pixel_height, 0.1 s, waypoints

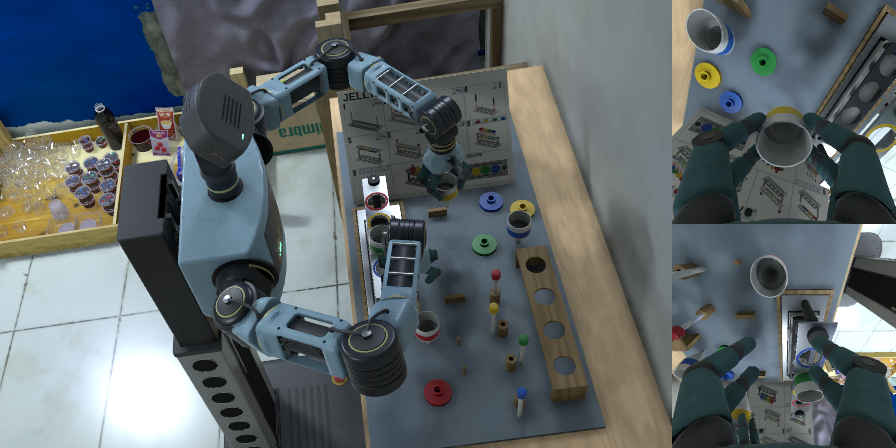R -37 1398 938, -2 96 27, -100 0 -8, 57, tips 19 -37 131, 19 37 131, -19 36 131, -19 -36 131. L 56 1403 1175, 2 100 1, -87 2 -50, 37, tips 19 27 131, 19 -26 131, -19 -27 131, -19 27 131. Base. Camera 1601, -11 79 61, 99 14 0

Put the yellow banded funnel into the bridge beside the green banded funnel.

R422301175511500501501t500500500i500500500m500499500r500501500 L415186222500521502486t500493499i500510498m500512497r500489498 B500499500
